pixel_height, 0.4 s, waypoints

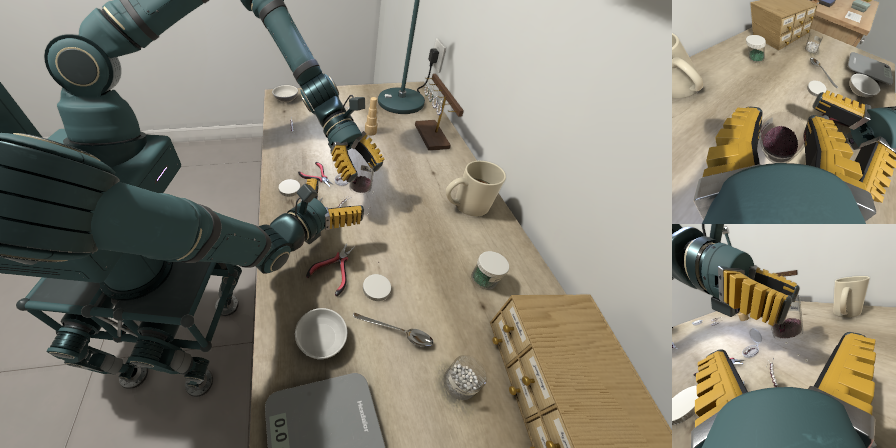R 9 476 506, 67 4 74, 74 0 -67, 87. L 61 440 553, 48 47 -74, -84 0 -55, 46. Camera 565, 0 74 67, 100 -1 0

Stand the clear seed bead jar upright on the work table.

R338196088 L406153095500463500495
